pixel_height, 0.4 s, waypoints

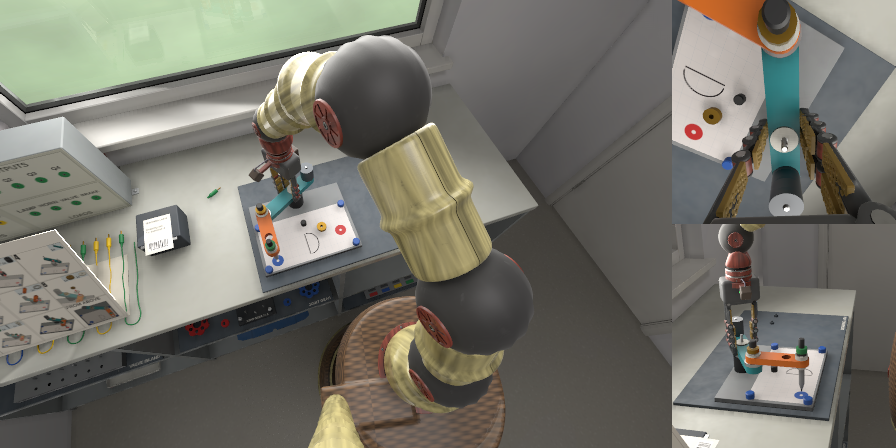R -135 772 483, 0 100 0, -75 0 66, 39. Camera 875, 0 90 44, 100 0 0

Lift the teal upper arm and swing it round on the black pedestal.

R288187123500500500490
